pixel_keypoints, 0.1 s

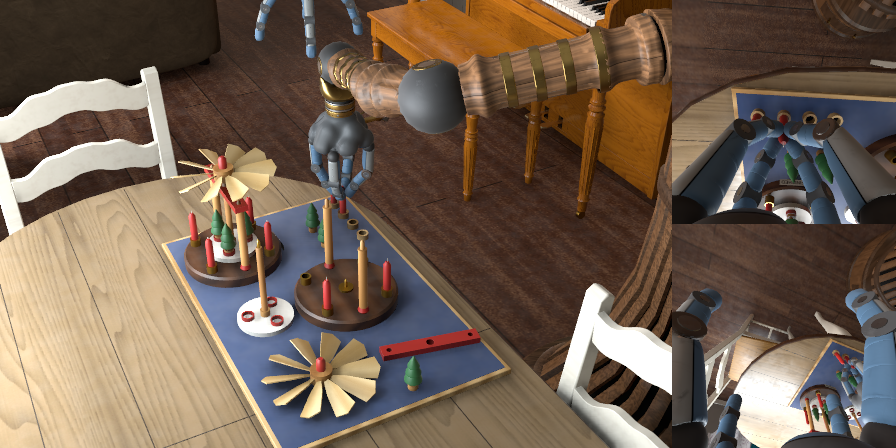R -60 -431 1969, 3 83 56, 7 56 -83, 195, tips 0 -110 179, 109 0 179, 0 109 179, -109 0 179. L 14 -74 1845, 3 83 56, 96 13 -24, 9, tips 0 13 179, 14 0 179, 0 -15 179, -15 0 179. Camera 1055, -3 -83 -56

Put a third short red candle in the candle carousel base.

R469138500470185500474239500 L504363496510439496501438495t500491495i488500493m500513493r512500494
